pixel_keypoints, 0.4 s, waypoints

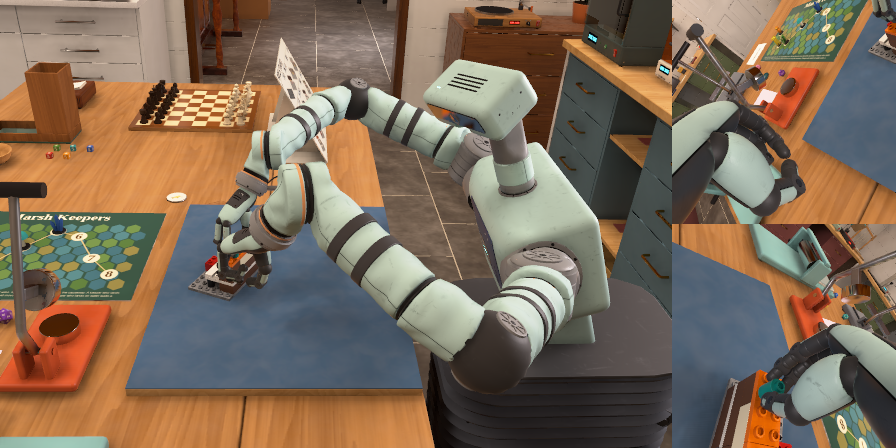R -197 47 1232, -6 89 46, -69 30 -66, 8, tips 13 28 104, 19 49 105, 5 48 105. L -132 90 913, -3 87 50, 94 19 -28, 0, tips 15 -31 90, 16 -48 92, 5 -36 62. Base. Camera 775, 3 -87 -50

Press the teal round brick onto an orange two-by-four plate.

R398458504402538501395543506t500513495i499493498m500494497 L405483500414594500402590500t500500500i500500500m500500501 B500500500
